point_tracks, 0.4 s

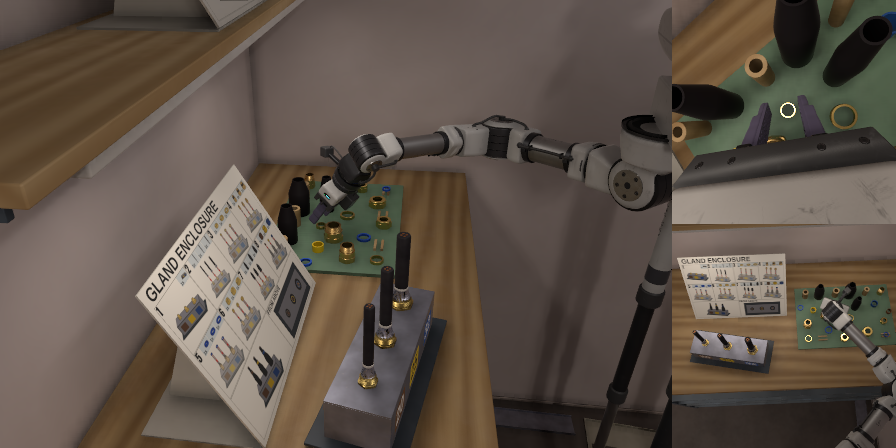R -37 -24 1389, -46 56 68, 56 -41 72, 38. Base. Camera 708, -1 -87 -49
0: (343.3, 182.2, 1.307)
1: (312.2, 217.9, 1.368)
2: (326.5, 208.2, 1.410)
base: (0.000, 0.000, 0.000)

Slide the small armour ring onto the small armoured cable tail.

0: (343.3, 190.7, 1.318)
1: (312.6, 225.7, 1.379)
2: (326.7, 215.9, 1.421)
